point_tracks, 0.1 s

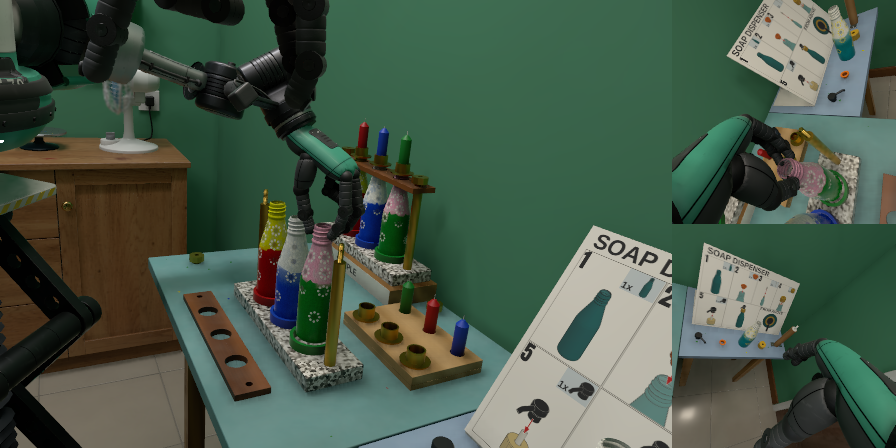R -77 -85 288, -9 94 31, 99 13 -10, 96, tips 15 -12 123, 24 105 124, 6 106 125, -10 40 66, -21 39 59. L -17 4 715, -9 95 29, -94 -18 28, 20, tips 15 -29 124, 24 -63 126, 6 -64 125, -11 -43 56, -22 -42 51. Base. Camera 435, 9 -95 -31
0: (198.3, -187.9, 0.250)
1: (97.9, 60.2, 0.294)
2: (298.7, 81.2, 0.282)
3: (0.015, -0.012, 0.123)
4: (0.024, 0.105, 0.124)
5: (0.006, 0.106, 0.125)
6: (-0.010, 0.040, 0.066)
7: (-0.021, 0.039, 0.059)
10: (330.1, 139.2, 0.680)
11: (309.0, 223.7, 0.721)
12: (335.9, 228.8, 0.710)
13: (0.015, -0.029, 0.124)
14: (0.024, -0.063, 0.126)
15: (0.006, -0.064, 0.125)
16: (-0.011, -0.043, 0.056)
17: (-0.022, -0.042, 0.051)
base: (0.000, 0.000, 0.000)

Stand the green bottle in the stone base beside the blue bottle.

0: (197.7, -187.7, 0.250)
1: (97.5, 60.3, 0.294)
2: (298.2, 81.2, 0.282)
4: (0.023, 0.106, 0.124)
7: (-0.022, 0.038, 0.060)
10: (329.2, 142.4, 0.682)
11: (313.2, 227.5, 0.720)
12: (330.0, 230.7, 0.713)
13: (0.018, -0.044, 0.120)
14: (0.023, -0.055, 0.123)
15: (0.006, -0.058, 0.122)
17: (-0.021, -0.041, 0.051)
